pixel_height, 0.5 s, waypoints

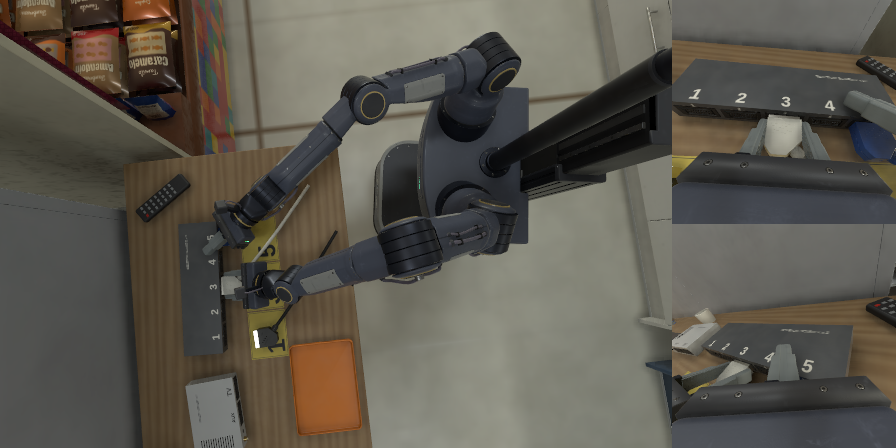R -327 897 0, -73 30 -61, -55 26 79, 0. L -279 924 -93, -82 57 -7, -8 0 100, 47. Camera 954, 0 100 7, 100 0 0

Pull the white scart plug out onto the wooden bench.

R215248020505500493501 L237283030500500499487
